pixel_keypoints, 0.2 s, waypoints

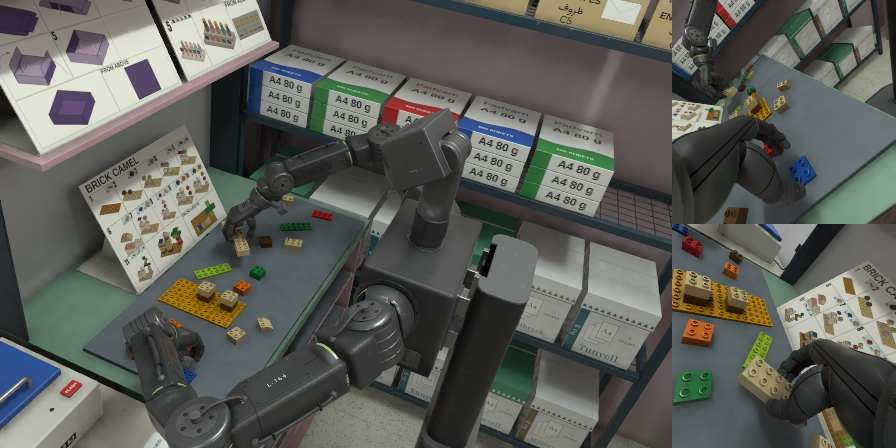R -257 41 1573, -14 81 56, -93 9 -36, 26, tips 13 20 104, 19 59 105, 5 59 105, -9 36 47, -18 35 43. L -313 296 1231, -14 82 55, -39 47 -79, 44, tips 12 -11 105, 20 -68 105, 5 -68 105, -9 -34 55, -18 -33 50. Base. Camera 1024, 14 -82 -56

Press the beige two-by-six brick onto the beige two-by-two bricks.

R396483449399537452388543450t501517496i499491498m500493498r500500500l501499501 L351647499341726497361693501t500500500i500500500m501500500r500500500l500500500 B500501500
